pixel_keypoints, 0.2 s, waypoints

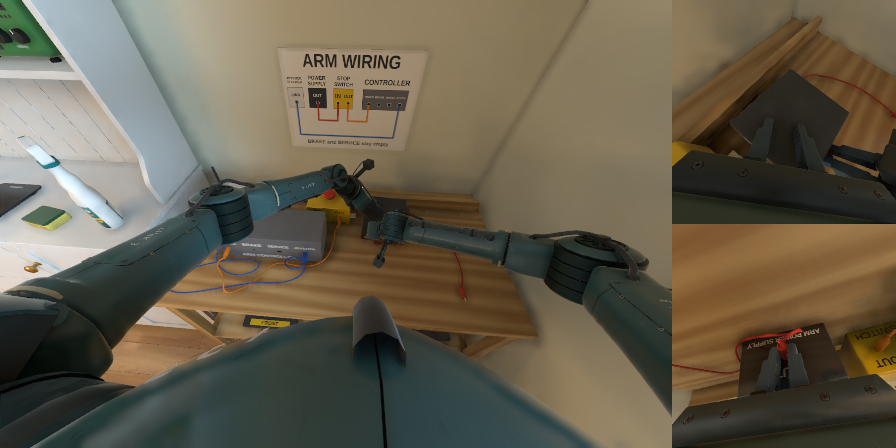R 150 38 713, 8 14 99, -99 -13 10, 12. L 130 -61 731, 66 30 69, 34 70 -62, 30. Base. Camera 611, 0 -66 -75

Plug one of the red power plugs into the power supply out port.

R552510498553517498539514500 L516452506541479511535467502 B500500500
